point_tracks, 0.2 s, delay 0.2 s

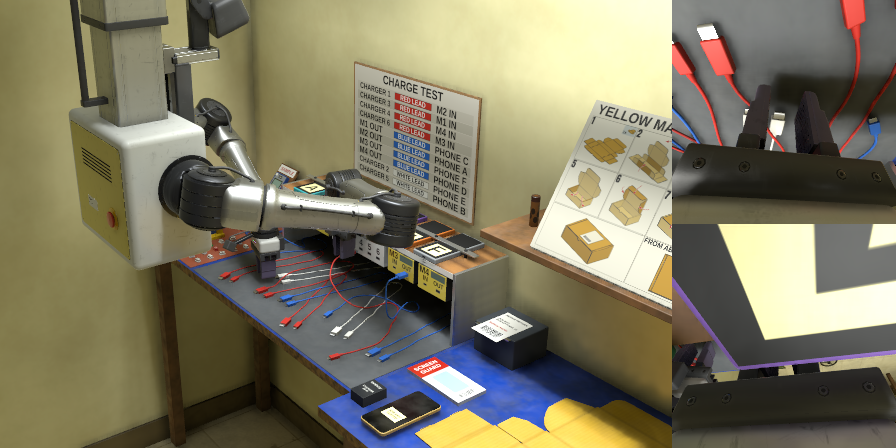R 20 66 2154, 0 92 39, 59 32 -74, 15. L -182 121 2281, 0 92 39, -35 -36 86, 27. Camera 1854, 0 -92 -39
0: (343.1, 204.6, 2.107)
1: (338.9, 247.5, 2.167)
2: (347.3, 252.3, 2.141)
10: (263.5, 227.0, 2.234)
11: (262.7, 265.7, 2.301)
12: (267.7, 273.1, 2.260)

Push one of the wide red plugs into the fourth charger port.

0: (348.2, 203.6, 2.114)
1: (345.8, 247.3, 2.169)
2: (350.6, 250.1, 2.154)
10: (264.1, 232.2, 2.240)
11: (263.2, 270.7, 2.307)
12: (268.2, 278.1, 2.266)
